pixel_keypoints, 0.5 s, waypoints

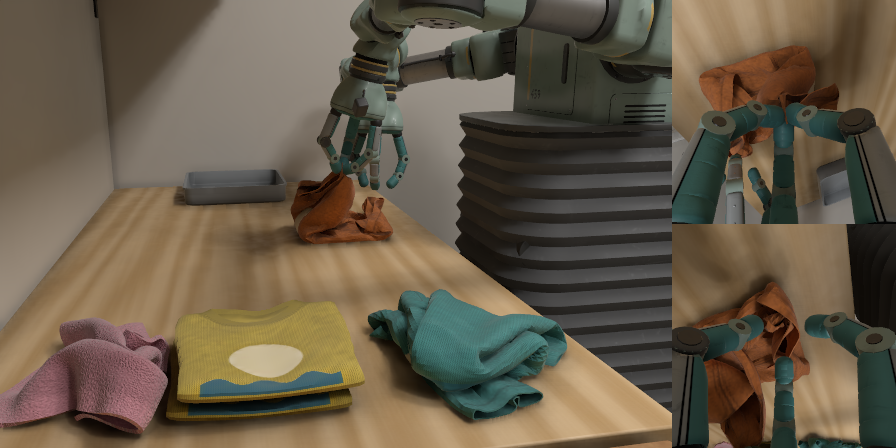R 77 -81 1182, -3 99 15, 77 12 -63, 41, tips 0 -28 146, 25 14 146, -24 14 146. L 11 -94 1041, -25 92 31, -86 -6 -51, 0, tips 0 9 143, 5 -4 141, -5 -3 141. Base. Camera 289, 0 -97 -24

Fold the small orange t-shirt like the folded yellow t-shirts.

R542350503526444504554448501t500500500i500500500m500500500 L524309500494413494517417505t500478485i475515478m525515478 B500500500
